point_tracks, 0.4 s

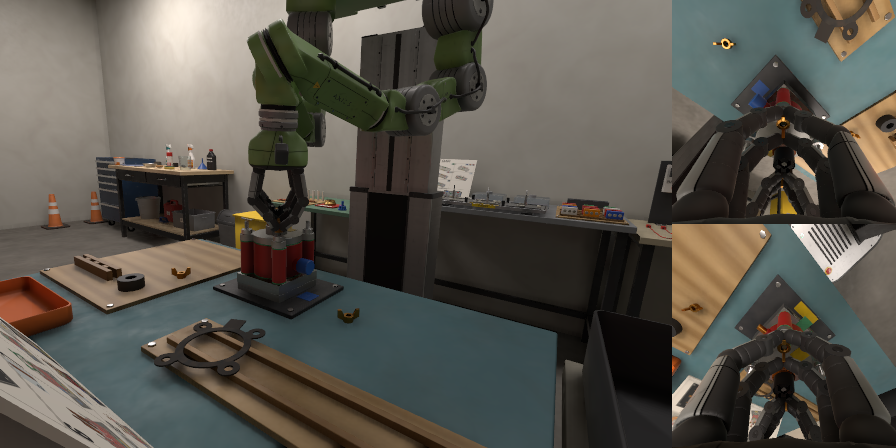R -121 -31 682, -1 100 6, 98 0 20, 0, tips 18 -6 146, 18 8 146, -18 6 146, -18 -8 146. L -98 -7 571, -6 94 33, -98 1 -20, 0, tips 18 6 146, 18 -8 146, -18 -8 146, -18 6 146. Base. Camera 263, 3 -98 -20
0: (275.4, 148.1, 0.675)
1: (270.6, 207.9, 0.680)
2: (280.6, 207.9, 0.684)
3: (0.018, -0.006, 0.146)
4: (0.018, 0.008, 0.146)
5: (-0.018, 0.006, 0.146)
6: (-0.018, -0.008, 0.146)
10: (277.5, 147.2, 0.531)
11: (271.3, 219.1, 0.569)
12: (283.2, 219.0, 0.573)
13: (0.018, 0.006, 0.146)
14: (0.018, -0.008, 0.146)
15: (-0.018, -0.008, 0.146)
16: (-0.018, 0.006, 0.146)
base: (0.000, 0.000, 0.000)

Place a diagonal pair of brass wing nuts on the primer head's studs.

0: (275.4, 149.8, 0.676)
1: (270.6, 209.4, 0.681)
2: (280.6, 209.5, 0.685)
3: (0.018, -0.007, 0.146)
4: (0.018, 0.009, 0.146)
5: (-0.018, 0.008, 0.146)
6: (-0.018, -0.009, 0.146)
10: (277.4, 149.5, 0.532)
11: (271.2, 221.1, 0.570)
12: (283.1, 221.0, 0.574)
13: (0.018, 0.007, 0.146)
14: (0.018, -0.009, 0.146)
15: (-0.018, -0.009, 0.146)
16: (-0.018, 0.008, 0.146)
